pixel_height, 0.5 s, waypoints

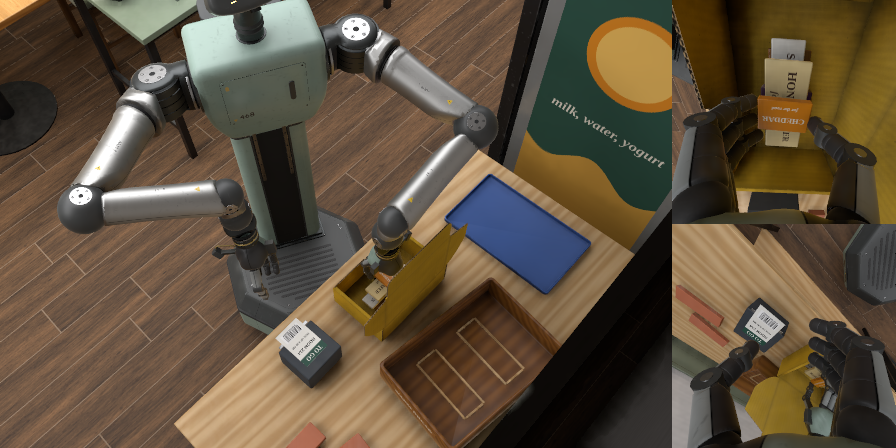R -248 1431 707, 17 95 -26, -1 26 97, 58, tips 0 -39 145, 23 37 146, 0 37 146, -23 37 146. L 51 1572 780, -1 100 0, 71 1 -71, 57, tips 0 37 145, 23 -37 147, 0 -38 147, -23 -32 146. Base. Camera 1646, -4 85 52, 100 5 0

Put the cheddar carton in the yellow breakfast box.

R265281215500500500492t500504500i500497500m500497500r500497500 L385277075500500500506t500504500i500496500m500496500r500495500 B500500500
